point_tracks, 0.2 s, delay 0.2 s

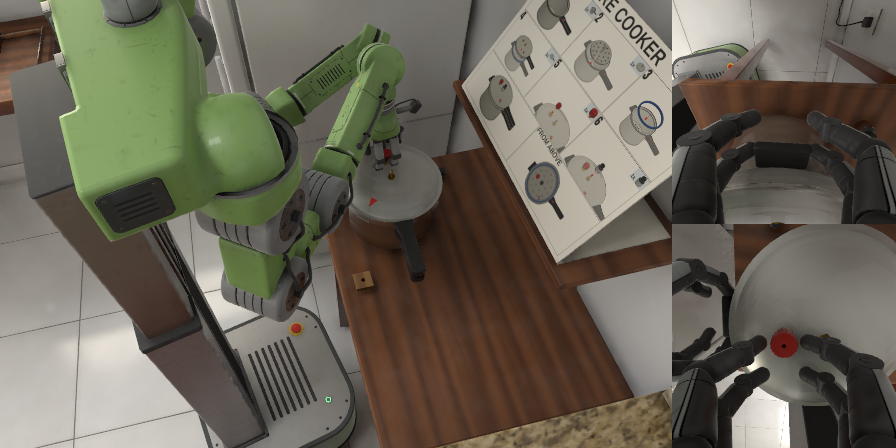R 98 -155 1245, 5 57 82, 34 76 -55, 31, tips 18 -24 147, 18 24 146, -18 23 146, -18 -23 147. L 101 -197 1362, 10 76 65, 97 -21 9, 43, tips 18 30 147, 18 -30 147, -18 -35 147, -18 34 147. Base. Camera 1911, -5 -57 -82
0: (378.9, 115.7, 1.147)
1: (374.1, 146.6, 1.259)
2: (382.6, 162.3, 1.231)
3: (0.018, -0.024, 0.147)
4: (0.018, 0.024, 0.146)
5: (-0.018, 0.023, 0.146)
6: (-0.018, -0.023, 0.147)
10: (373.1, 99.2, 1.284)
11: (388.3, 140.6, 1.365)
12: (363.5, 145.5, 1.359)
13: (0.018, 0.030, 0.147)
14: (0.018, -0.030, 0.147)
15: (-0.018, -0.035, 0.147)
16: (-0.018, 0.034, 0.147)
base: (0.000, 0.000, 0.000)

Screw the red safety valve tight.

0: (381.7, 118.4, 1.142)
1: (371.8, 151.6, 1.251)
2: (389.9, 162.4, 1.230)
3: (0.018, -0.023, 0.146)
6: (-0.018, -0.023, 0.146)
10: (373.1, 99.3, 1.284)
11: (388.4, 140.6, 1.364)
12: (363.4, 145.6, 1.359)
14: (0.018, -0.030, 0.146)
15: (-0.018, 0.006, 0.132)
16: (-0.018, -0.006, 0.132)
